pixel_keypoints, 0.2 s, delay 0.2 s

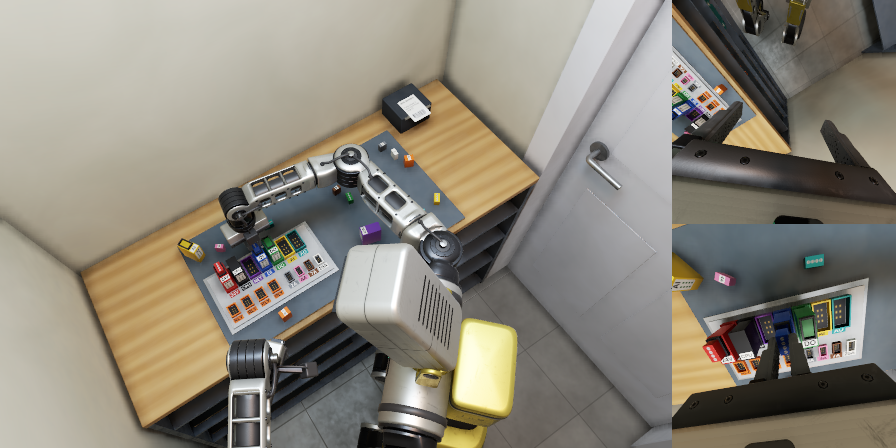R -221 53 1324, 6 47 88, 84 -50 21, 15. L -120 310 949, 6 48 88, -24 86 -45, 110. Base. Camera 1301, -6 -48 -88

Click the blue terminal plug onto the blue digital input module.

R409501514416535514422529512 L425719500 B500500500
